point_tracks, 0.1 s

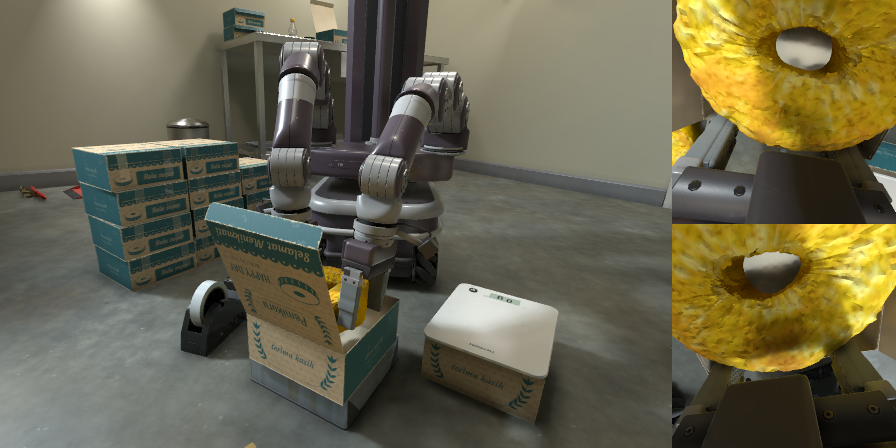R -77 118 689, 1 95 30, -54 26 -80, 85. L 43 145 613, -14 97 20, 53 -10 84, 85. Camera 496, 2 -95 -31
0: (291.2, 224.8, 0.652)
1: (310.5, 275.3, 0.731)
2: (275.1, 297.4, 0.647)
10: (372.0, 240.7, 0.588)
11: (374.6, 301.0, 0.657)
12: (344.6, 319.8, 0.569)

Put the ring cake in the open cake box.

0: (292.3, 236.4, 0.659)
1: (311.5, 285.4, 0.737)
2: (276.5, 308.5, 0.653)
10: (370.2, 253.3, 0.596)
11: (372.5, 311.7, 0.664)
12: (342.6, 331.7, 0.576)
